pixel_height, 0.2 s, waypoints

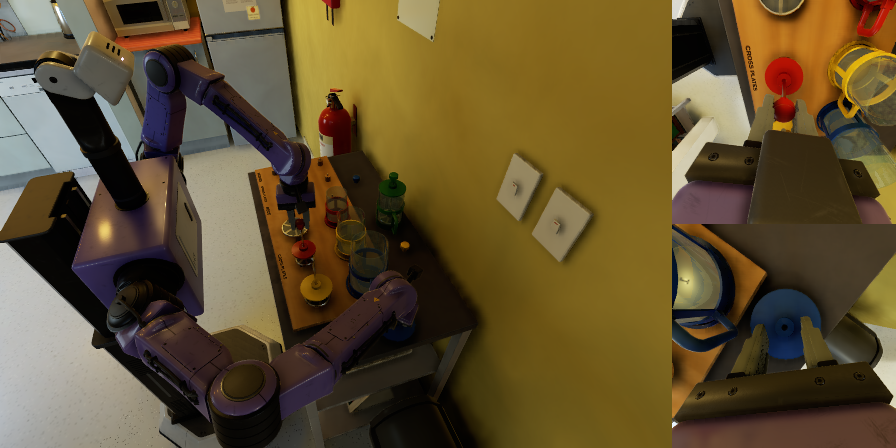R 129 780 458, 16 93 32, 88 1 -47, 42. L -118 658 676, 0 100 0, 100 0 8, 26. Base. Camera 818, -2 70 71, 100 3 0

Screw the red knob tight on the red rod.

R395315038 L299222160500535500496 B500500500
